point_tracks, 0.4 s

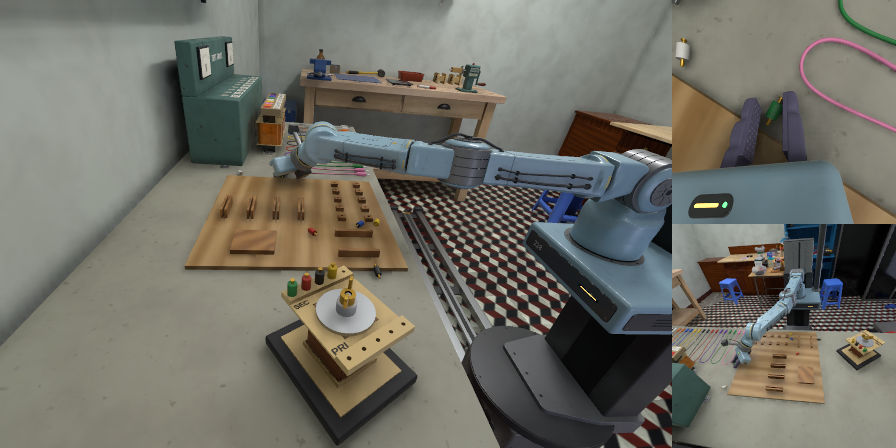R -147 -151 940, -59 25 77, 71 -29 64, 24. Base. Camera 377, 9 -86 -51
0: (306.0, 153.9, 0.848)
1: (278.2, 172.4, 0.926)
2: (290.4, 169.5, 0.954)
base: (0.000, 0.000, 0.000)

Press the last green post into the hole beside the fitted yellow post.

0: (305.9, 153.9, 0.849)
1: (281.7, 171.8, 0.935)
2: (287.3, 170.5, 0.948)
